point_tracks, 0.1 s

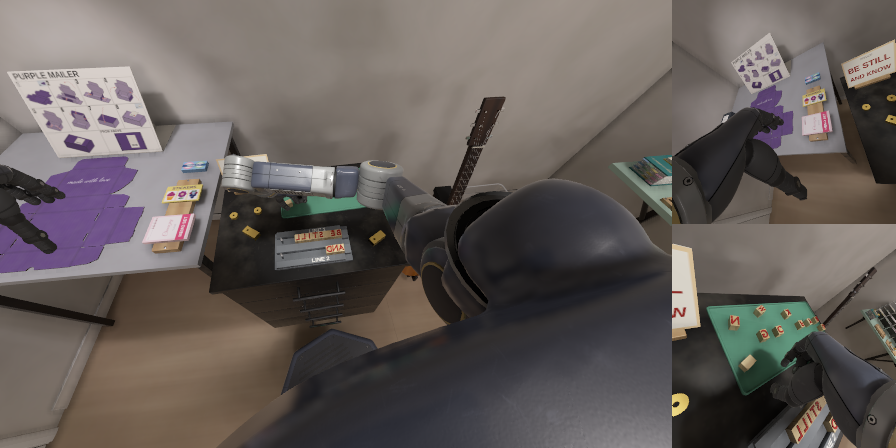R -135 -66 701, 0 55 84, 72 -58 38, 17, tips 15 24 125, 15 70 125, 6 43 74, -10 40 66, -21 39 59. L -470 -9 367, 0 54 84, 51 72 -47, 96, tips 15 12 123, 21 -106 124, 4 -106 125, -13 -107 122, -28 -104 102. Base. Head -31 57. Camera 1446, 0 -54 -84
0: (284.8, 173.9, 0.601)
1: (287.3, 205.2, 0.694)
2: (296.7, 198.7, 0.708)
3: (0.015, 0.024, 0.125)
4: (0.015, 0.070, 0.125)
5: (0.006, 0.043, 0.074)
6: (-0.010, 0.040, 0.066)
7: (-0.021, 0.039, 0.059)
10: (-59.7, 160.6, 0.267)
11: (45.1, 244.6, 0.340)
12: (51.4, 194.0, 0.395)
13: (0.015, 0.012, 0.123)
14: (0.021, -0.106, 0.124)
15: (0.004, -0.106, 0.125)
16: (-0.013, -0.107, 0.122)
17: (-0.028, -0.104, 0.102)
base: (0.000, 0.000, 0.000)
head: (-0.534, 0.996)

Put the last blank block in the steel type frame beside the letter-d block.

0: (278.8, 168.7, 0.623)
1: (281.5, 198.9, 0.718)
2: (291.8, 194.0, 0.729)
10: (-59.9, 160.7, 0.267)
11: (44.8, 244.7, 0.340)
12: (51.2, 194.1, 0.395)
